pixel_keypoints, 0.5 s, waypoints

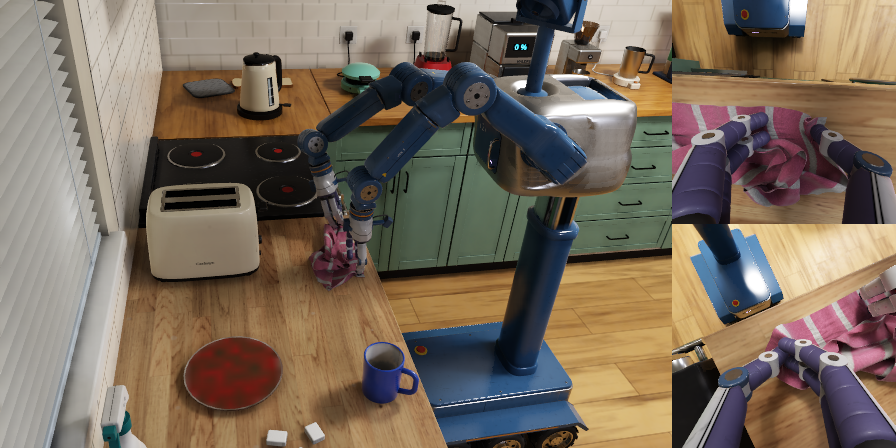R 8 -9 1662, 30 88 36, -20 42 -88, 0, tips 0 -4 146, 12 2 146, -12 7 148. L 53 93 1537, -6 79 61, 18 61 -78, 45, tips 0 38 146, 12 -25 147, -12 -23 147. Camera 931, 5 -84 -54

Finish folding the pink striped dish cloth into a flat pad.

R489436500503491500501496500t500516492i500490495m500486493 L523500495522563501518547490t500485499i500513498m500509498
